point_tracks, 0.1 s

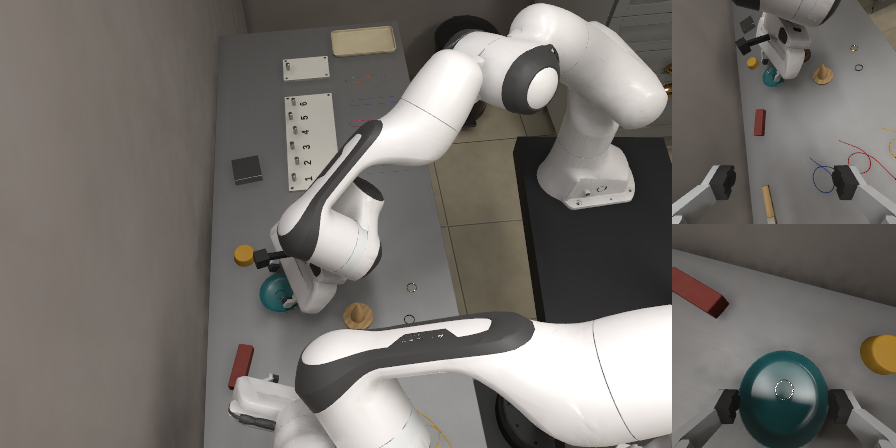R -108 117 1224, -59 64 50, -38 -76 53, 73. L -46 239 893, -10 -19 98, 95 27 15, 80. Camera 1944, -4 -56 -83
0: (314.8, 244.3, 1.165)
1: (288.1, 301.5, 1.199)
2: (272.6, 263.6, 1.249)
10: (307.6, 432.4, 0.776)
11: (336.1, 396.8, 0.901)
12: (269.5, 381.1, 0.886)

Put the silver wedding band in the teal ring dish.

0: (321.7, 228.2, 1.131)
1: (294.7, 289.1, 1.164)
2: (277.2, 247.7, 1.217)
10: (307.8, 432.4, 0.776)
11: (336.3, 396.7, 0.901)
12: (269.7, 381.0, 0.886)
